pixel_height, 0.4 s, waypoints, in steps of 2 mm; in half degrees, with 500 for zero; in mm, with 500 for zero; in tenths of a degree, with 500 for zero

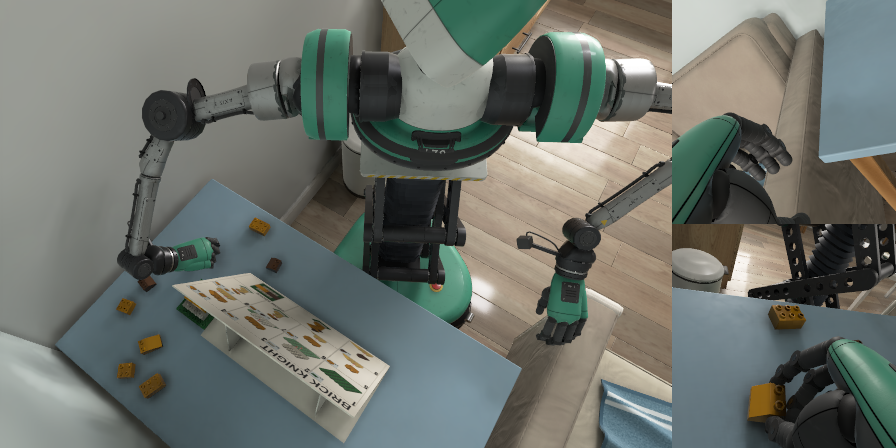R -379 1039 458, -2 97 24, 93 -7 36, 7, tips 16 35 123, 27 74 128, 5 40 114, -10 43 56, -22 42 51. L 411 968 249, -4 99 -16, 15 17 97, 46, tips 15 -17 124, 21 -77 125, 4 -78 125, -12 -78 122, -27 -80 109. Base. Camera 1782, -4 89 46, 100 4 0

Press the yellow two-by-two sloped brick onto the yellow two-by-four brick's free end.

R206253372500500500494t501515494i495476494m500507505r500500500l500500500 L541322407500500500501t500500500i500500500m500499500r500500500l500500500 B500500500
